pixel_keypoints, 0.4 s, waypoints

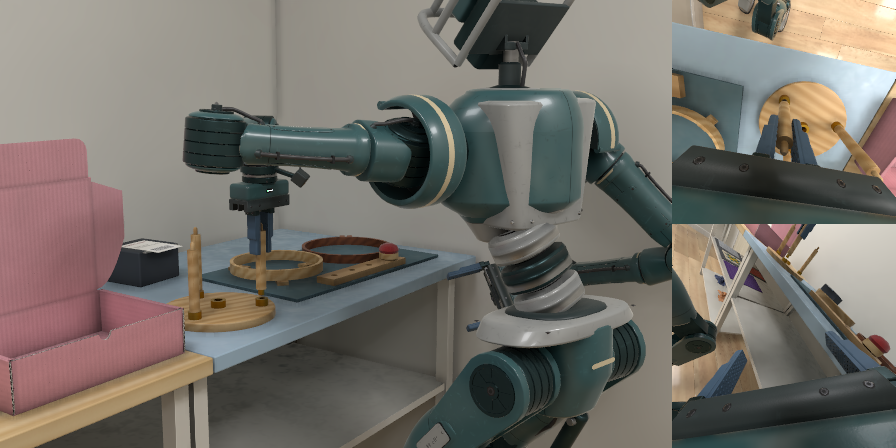R 267 162 1739, -96 23 -18, -28 -86 42, 110. L -138 42 1514, 0 98 19, -62 14 -77, 18. Base. Camera 1240, 0 -98 -18

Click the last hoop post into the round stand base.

L423444501421542506428539497 B500500500
